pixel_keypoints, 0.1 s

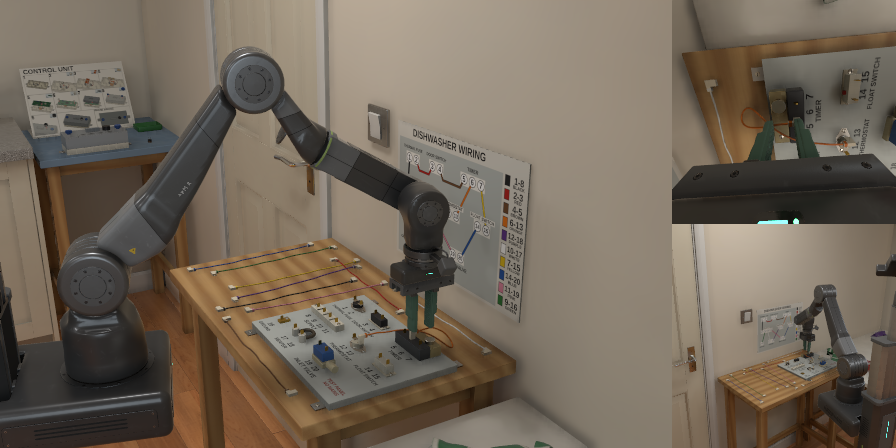R 157 182 1433, 1 94 33, -89 16 -44, 26. Base. Camera 723, -1 -94 -34

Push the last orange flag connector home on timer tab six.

R583546498591633498573640500 B500500500
